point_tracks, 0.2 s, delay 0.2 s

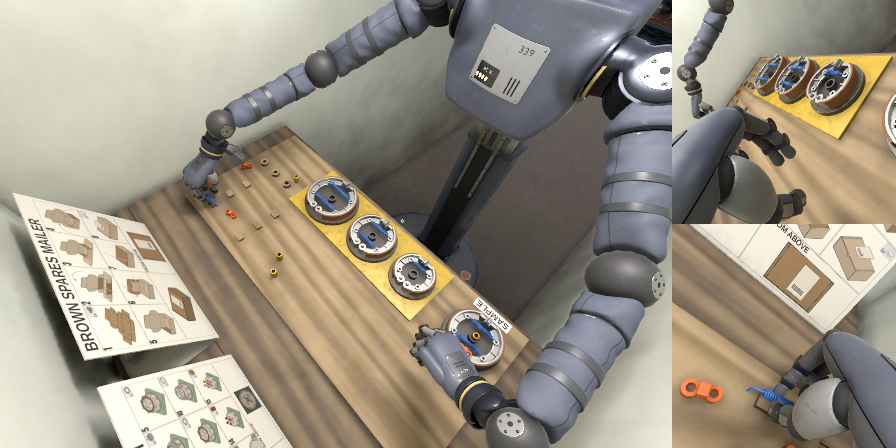R -366 -78 936, -3 55 83, -75 54 -39, 0, tips 14 37 124, 16 56 126, 6 43 69, -10 40 61, -21 40 55. L 180 254 627, -20 39 90, 24 91 -34, 31, tips 15 -24 124, 24 -70 125, 7 -70 126, -10 -40 66, -22 -39 60. Base. Camera 800, 3 -55 -83
0: (194.8, 167.1, 0.836)
1: (211.5, 194.2, 0.940)
2: (205.2, 197.7, 0.932)
3: (0.014, 0.037, 0.124)
4: (0.016, 0.056, 0.126)
5: (0.006, 0.043, 0.069)
6: (-0.010, 0.040, 0.061)
7: (-0.021, 0.040, 0.055)
10: (462.5, 352.4, 0.519)
11: (432.5, 368.3, 0.618)
12: (423.6, 340.5, 0.636)
13: (0.015, -0.024, 0.124)
14: (0.024, -0.070, 0.125)
15: (0.007, -0.070, 0.126)
16: (-0.010, -0.040, 0.066)
17: (-0.022, -0.039, 0.060)
base: (0.000, 0.000, 0.000)

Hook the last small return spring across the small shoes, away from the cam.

0: (211.3, 158.9, 0.784)
1: (225.3, 189.7, 0.886)
2: (218.7, 193.2, 0.877)
3: (0.017, 0.050, 0.120)
4: (0.019, 0.043, 0.120)
5: (0.006, 0.043, 0.066)
6: (-0.010, 0.041, 0.058)
7: (-0.021, 0.041, 0.052)
10: (462.7, 352.2, 0.519)
11: (432.7, 368.2, 0.618)
12: (423.8, 340.4, 0.636)
13: (0.016, -0.023, 0.124)
14: (0.024, -0.069, 0.125)
16: (-0.010, -0.040, 0.065)
17: (-0.021, -0.039, 0.060)
